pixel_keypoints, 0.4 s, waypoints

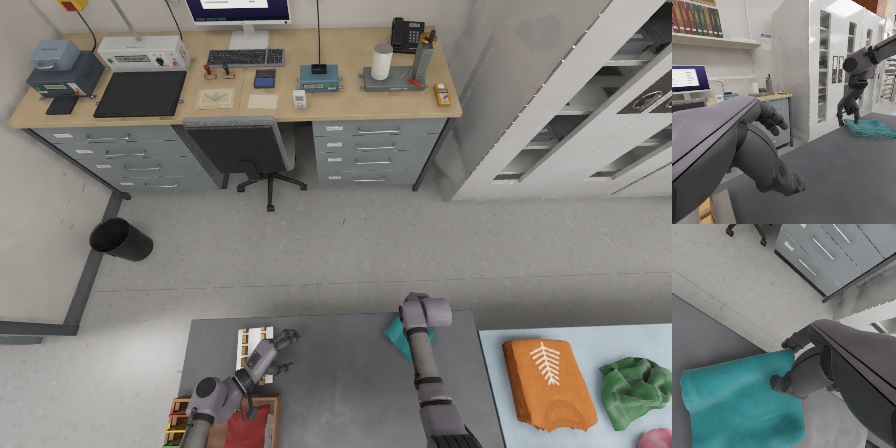R 265 324 912, 3 77 63, 2 -63 77, 54, tips 19 35 124, 26 103 125, 5 106 125, -11 40 66, -27 38 59. L -130 385 786, 68 15 72, -23 97 1, 73, tips 15 -3 124, 24 -91 126, 5 -91 126, -11 -40 66, -27 -37 60. Base. Camera 1775, 0 -41 -91

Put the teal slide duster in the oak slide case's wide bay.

R575581573574635512570621517t500501500i501503499m500500500r500500500l500500500 L421701500453712500460663500t499500500i500500500m500501500r500500500l500500500
